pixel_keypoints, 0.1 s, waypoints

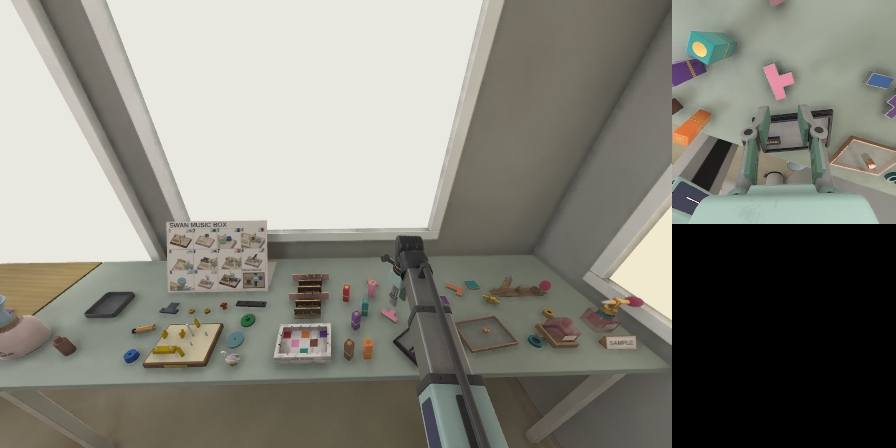R 220 265 795, 0 86 51, 85 -27 45, 35. Base. Camera 740, 0 -86 -51

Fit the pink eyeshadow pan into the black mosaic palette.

R565593519555636512563621523 B500500500
